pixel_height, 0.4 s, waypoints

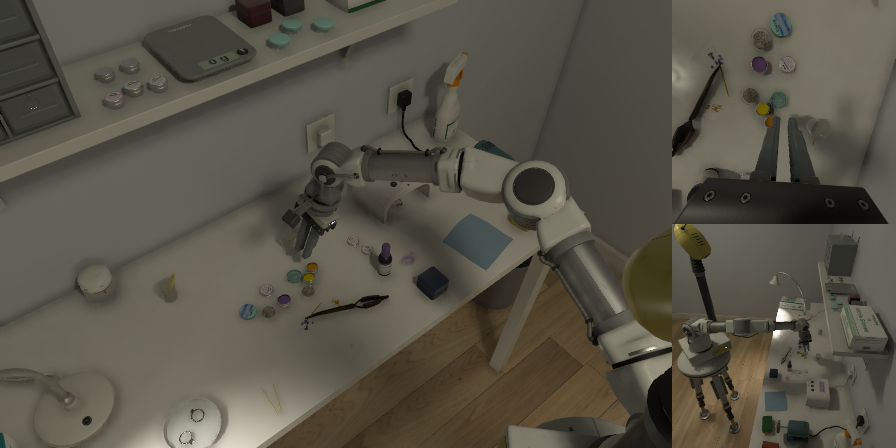R -73 853 727, -26 96 3, -66 -20 72, 11. Camera 922, -1 73 68, 100 1 0

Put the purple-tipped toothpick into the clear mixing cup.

R314272055455473519499
